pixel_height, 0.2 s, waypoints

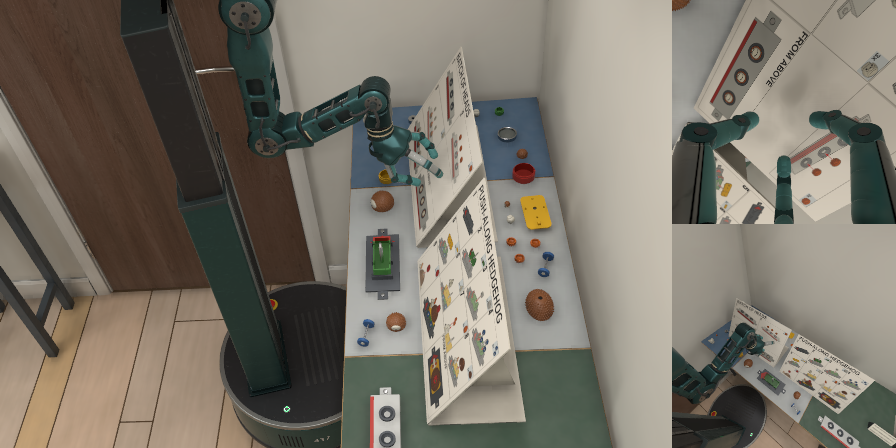R 59 1260 1305, 68 73 -3, 73 -67 14, 68, tips 0 -42 152, 37 21 152, -36 21 152. Base. Camera 1417, -9 73 67, 99 12 0

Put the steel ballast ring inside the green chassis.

R425153156534514501501t500500500i500500500m500500500 B500500500
